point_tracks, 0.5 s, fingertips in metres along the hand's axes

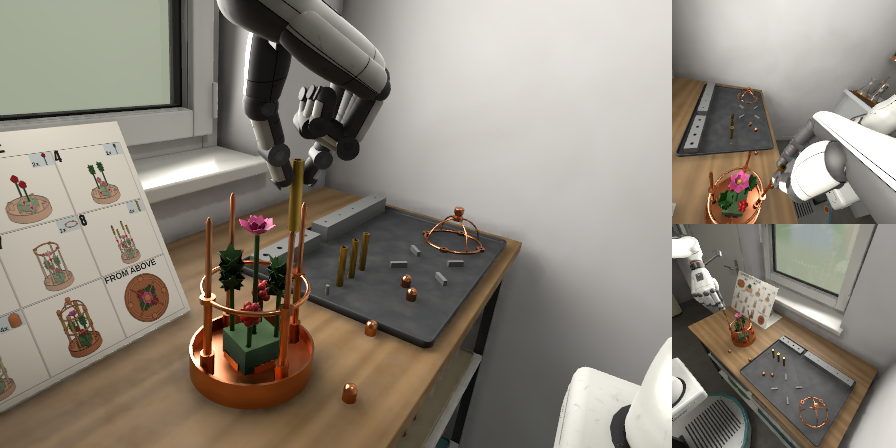R -38 -55 478, -17 81 57, 91 -9 41, 0, tips 21 52 176, 24 80 178, 9 64 89, -14 61 79, -31 59 72. Base. Camera 412, 11 -93 -36
0: (315.4, 46.7, 0.410)
1: (288.0, 168.6, 0.474)
2: (306.7, 167.6, 0.482)
3 thumb: (0.021, 0.052, 0.176)
4 index: (0.024, 0.080, 0.178)
5 middle: (0.009, 0.064, 0.089)
6 ring: (-0.014, 0.061, 0.079)
7 little: (-0.031, 0.059, 0.072)
base: (0.000, 0.000, 0.000)

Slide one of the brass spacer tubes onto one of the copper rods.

0: (311.4, 100.2, 0.426)
1: (285.3, 211.1, 0.490)
2: (303.5, 209.5, 0.498)
3 thumb: (0.022, 0.065, 0.172)
4 index: (0.026, 0.065, 0.173)
6 ring: (-0.014, 0.062, 0.079)
